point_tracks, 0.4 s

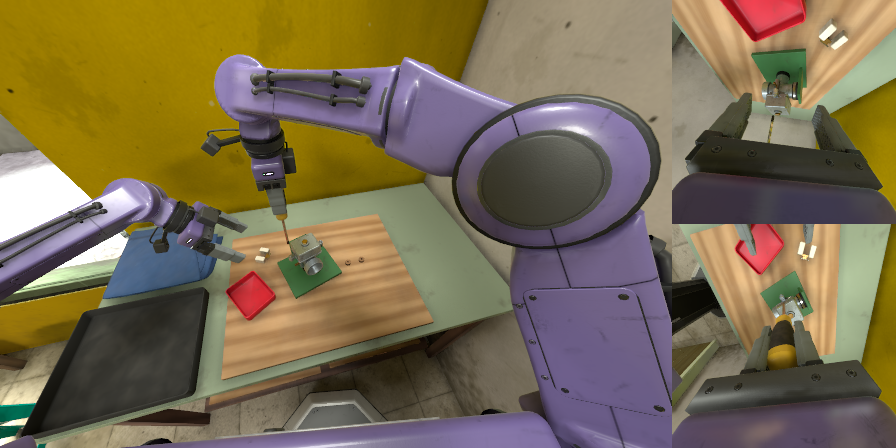R -121 -46 474, -1 66 75, -22 -74 64, 30. L -241 44 557, 63 41 66, -21 -72 66, 85. Base. Camera 639, 0 -67 -74
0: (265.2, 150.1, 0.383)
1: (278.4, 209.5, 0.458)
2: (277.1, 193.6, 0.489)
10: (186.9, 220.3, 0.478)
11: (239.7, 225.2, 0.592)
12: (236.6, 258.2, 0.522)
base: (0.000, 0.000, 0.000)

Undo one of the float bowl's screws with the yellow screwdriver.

0: (262.3, 149.4, 0.385)
1: (275.7, 204.4, 0.467)
2: (275.7, 198.1, 0.481)
10: (187.1, 220.3, 0.478)
11: (239.9, 225.2, 0.592)
12: (236.8, 258.2, 0.522)
